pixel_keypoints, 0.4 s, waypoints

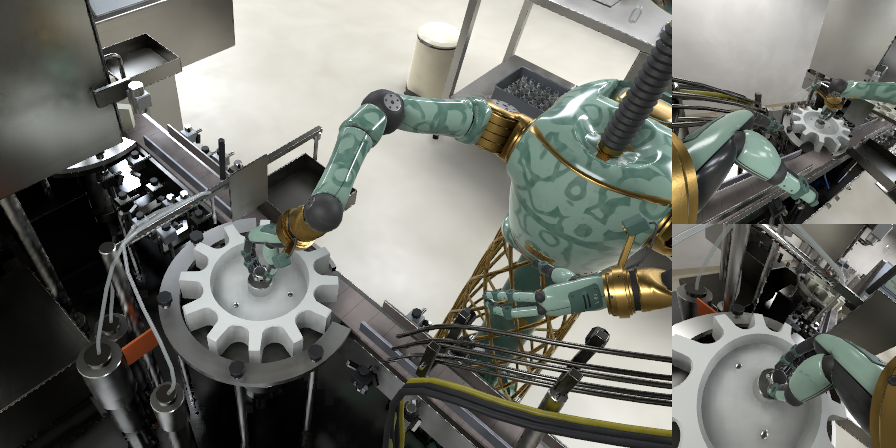R -130 80 900, -18 79 58, -74 -50 45, 18, tips 11 24 104, 18 54 105, 3 54 104. L 251 80 742, -49 -15 86, 81 -45 38, 81, tips 13 10 103, 18 -89 104, 3 -89 105. Camera 1757, 9 -66 -75

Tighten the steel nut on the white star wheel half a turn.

R440491497425577502422563499t504514496i499492498m500497500 L754620500700558500652610500
